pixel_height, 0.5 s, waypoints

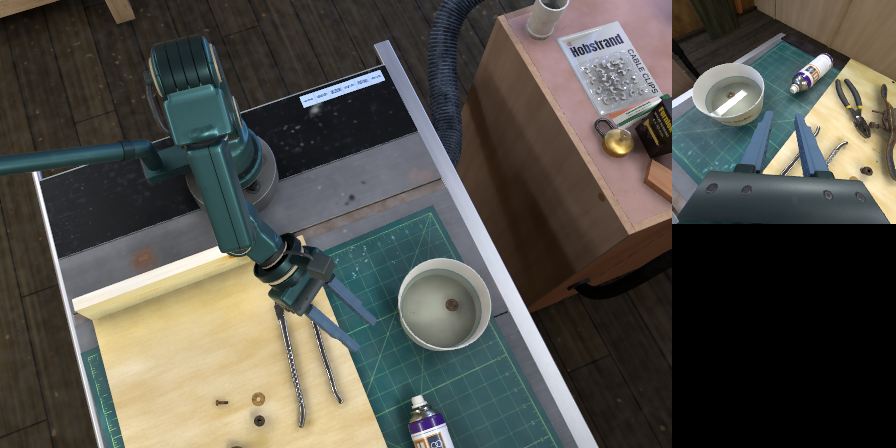R 33 813 149, 63 65 -43, -55 -1 -83, 31. Camera 922, 0 94 35, 100 0 0

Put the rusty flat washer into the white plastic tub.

R255377069494560492500
